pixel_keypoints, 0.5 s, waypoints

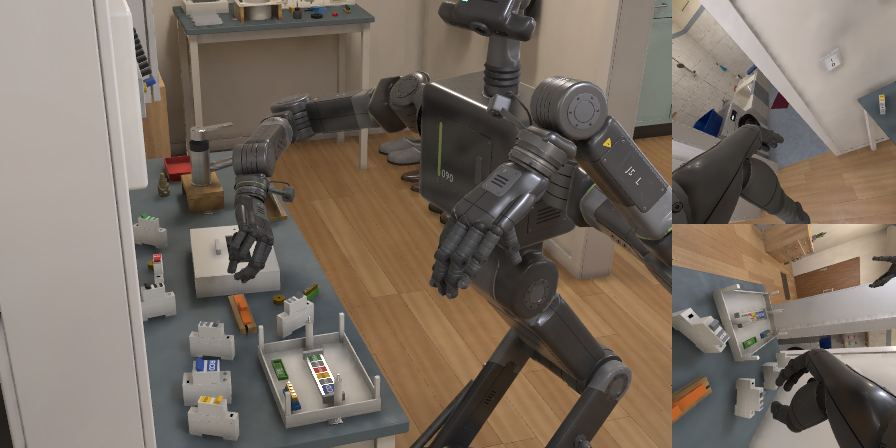R -184 88 1683, -48 88 4, 57 34 -75, 21, tips 15 29 124, 23 65 126, 6 65 125, -10 40 66, -21 39 60. L 175 54 1102, -1 89 45, 86 -23 46, 96, tips 15 12 123, 21 -106 124, 4 -106 125, -13 -107 122, -28 -104 102. Base. Camera 991, 1 -89 -45

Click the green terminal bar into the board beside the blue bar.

R467444545454520567471532572t500500500r500500500l500501500 L647432500 B500500500
